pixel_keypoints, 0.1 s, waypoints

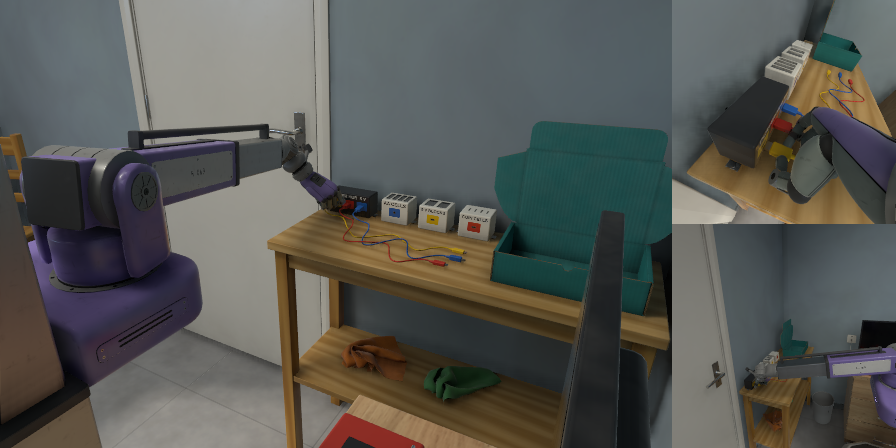R -15 -50 1456, 15 70 70, 86 27 -44, 0, tips 18 33 104, 18 61 105, 7 33 71, -8 29 64, -17 30 57. Base. Camera 531, -1 -93 -38

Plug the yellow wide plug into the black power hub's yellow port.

R488428502491473502497474502t500504497i501494497m500500500r500501499l501500501 B500500500
